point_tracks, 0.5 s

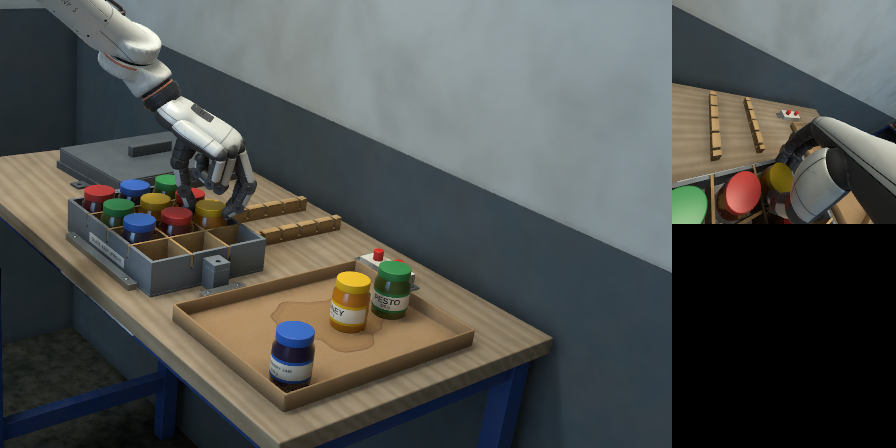R -215 -35 1620, -7 92 38, 99 10 -5, 43, tips 22 33 176, 34 98 178, 9 98 178, -14 60 79, -31 59 72. Base. Camera 690, 12 -92 -38
0: (211.6, 135.7, 1.575)
1: (191.8, 200.8, 1.622)
2: (228.1, 204.4, 1.618)
3: (0.022, 0.033, 0.176)
4: (0.034, 0.098, 0.178)
5: (0.009, 0.098, 0.178)
6: (-0.014, 0.060, 0.079)
7: (-0.031, 0.059, 0.072)
base: (0.000, 0.000, 0.000)

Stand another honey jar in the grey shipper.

0: (212.1, 137.1, 1.575)
1: (196.7, 202.6, 1.622)
2: (224.4, 205.3, 1.619)
3: (0.022, 0.051, 0.172)
4: (0.033, 0.090, 0.176)
5: (0.008, 0.089, 0.175)
6: (-0.014, 0.060, 0.080)
7: (-0.030, 0.059, 0.073)
